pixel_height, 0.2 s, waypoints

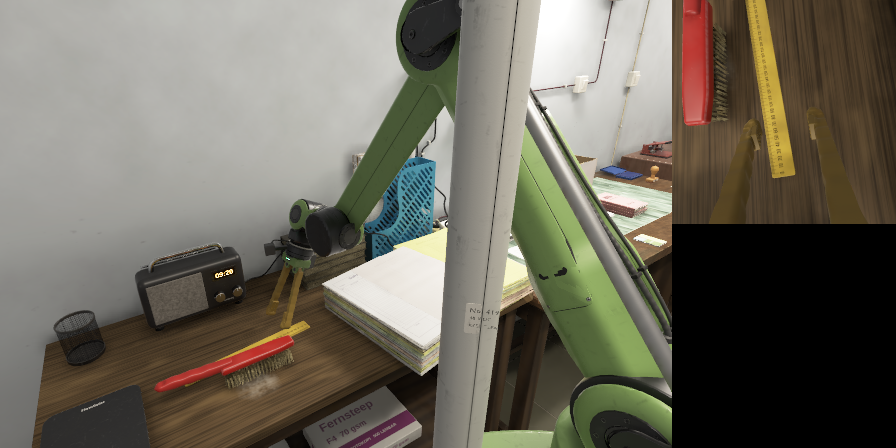R -170 583 798, -35 90 -26, -60 0 80, 56. Camera 632, -2 40 92, 100 5 0

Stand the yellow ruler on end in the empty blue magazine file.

R278319037501501501500
